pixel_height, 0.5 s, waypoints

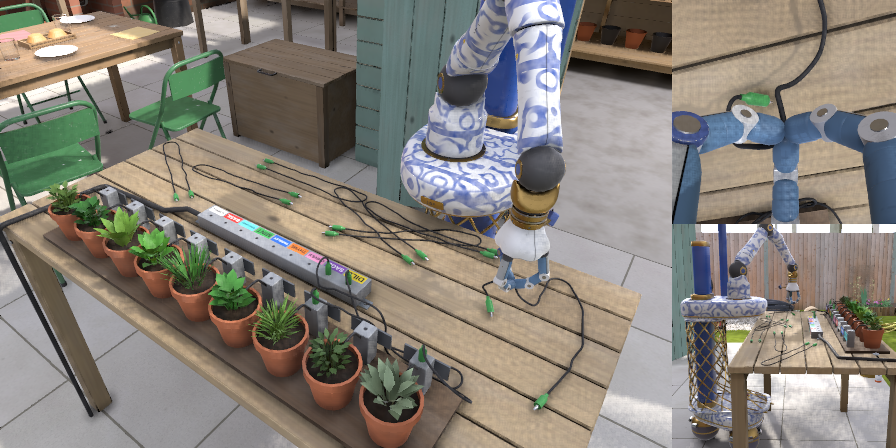R 326 654 704, 1 100 -1, 17 -1 -98, 0, tips 0 -8 133, 7 4 134, -5 4 133. Base. Camera 736, -1 58 81, 100 1 0

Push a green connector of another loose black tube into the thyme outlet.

R502302047t500506497i491495493m508494493
